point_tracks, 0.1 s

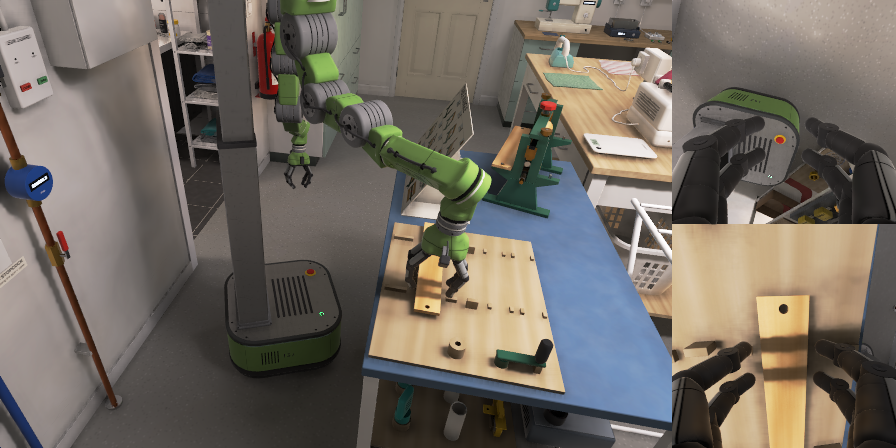R 209 127 1003, -12 80 58, -97 -23 11, 63, tips 18 -40 146, 18 39 147, -18 39 147, -18 -39 146. L -168 -179 2060, -4 92 38, 91 -12 40, 40, tips 18 28 147, 18 -27 147, -18 -27 147, -18 27 147. Base. Camera 1574, 3 -82 -56
0: (445.2, 237.9, 0.933)
1: (449.8, 285.7, 0.999)
2: (412.2, 276.6, 1.008)
3: (0.018, -0.040, 0.146)
4: (0.018, 0.039, 0.147)
5: (-0.018, 0.039, 0.147)
6: (-0.018, -0.039, 0.146)
10: (297.7, 156.8, 2.014)
11: (303.6, 182.4, 2.072)
12: (291.1, 183.6, 2.048)
13: (0.018, 0.028, 0.147)
14: (0.018, -0.027, 0.147)
15: (-0.018, -0.027, 0.147)
16: (-0.018, 0.027, 0.147)
base: (0.000, 0.000, 0.000)

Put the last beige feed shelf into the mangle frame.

0: (443.1, 244.1, 0.943)
1: (448.2, 291.2, 1.008)
2: (410.7, 282.2, 1.017)
4: (0.018, 0.040, 0.147)
6: (-0.018, -0.040, 0.147)
10: (297.7, 156.8, 2.014)
11: (303.7, 182.4, 2.072)
12: (291.0, 183.6, 2.048)
13: (0.018, 0.029, 0.147)
14: (0.018, -0.028, 0.147)
15: (-0.018, -0.028, 0.147)
16: (-0.018, 0.028, 0.147)
